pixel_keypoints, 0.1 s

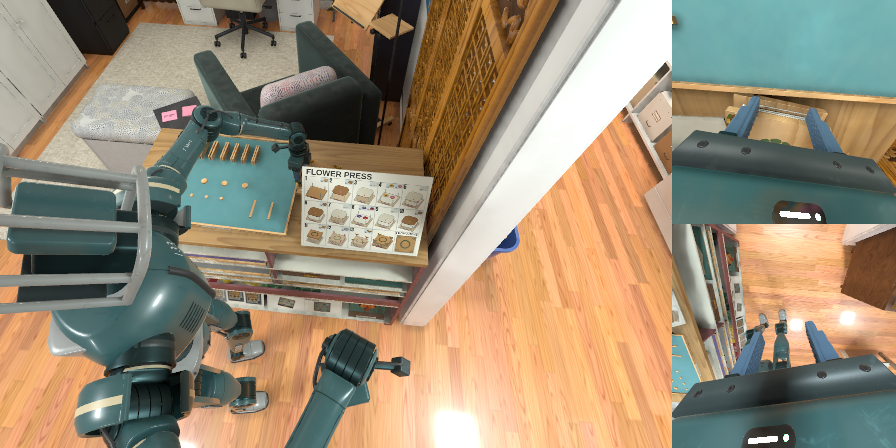R 19 295 651, -1 52 86, 21 84 -51, 58. L -141 -205 1344, -1 53 85, 28 -81 51, 65. Base. Camera 1952, 1 -52 -85

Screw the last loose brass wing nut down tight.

R512711501 L463391500468413497462433502 B503498501
